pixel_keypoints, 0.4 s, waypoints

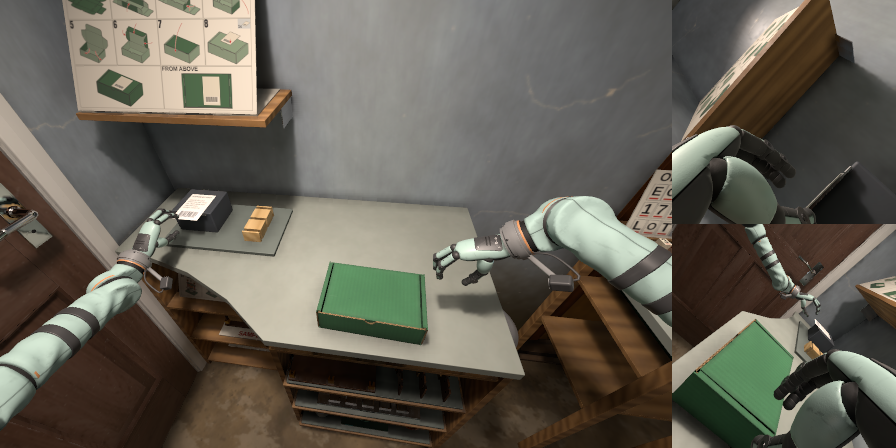R 225 101 529, -15 70 70, -95 -30 10, 36, tips 13 15 104, 18 63 105, 4 63 105. L -418 3 713, 14 -27 95, -4 96 27, 31, tips 13 -18 105, 18 -61 106, 4 -61 105. Base. Head 8 34. Camera 1368, -2 -75 -66

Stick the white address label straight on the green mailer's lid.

R649514501632585500600570501t500500500i500500499m500500500 L314507561350502551348475552t500500500i500500500 B500500500
